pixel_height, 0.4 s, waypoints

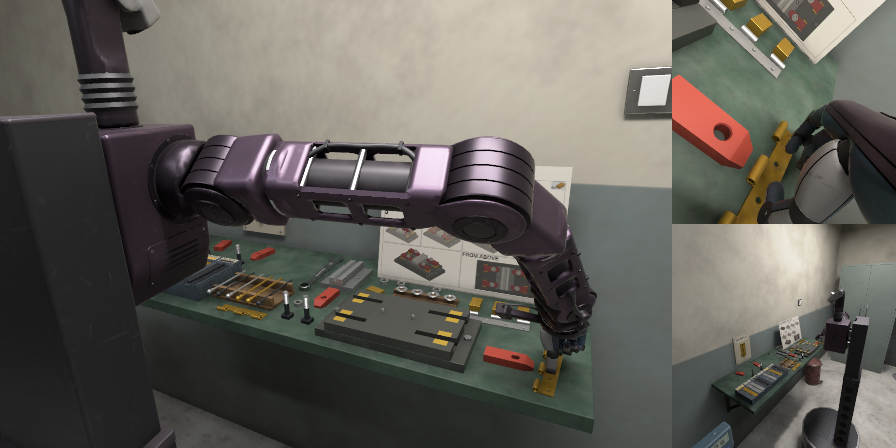R 342 454 615, 3 100 -2, 51 0 86, 17, tips 14 19 91, 14 61 92, 5 36 62, -8 35 55, -18 34 49. Base. Camera 469, -1 29 96, 100 5 0

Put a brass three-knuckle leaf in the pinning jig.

R547361018493503489501t500499500i500501500m500500501r500500500l500499502 B500500500
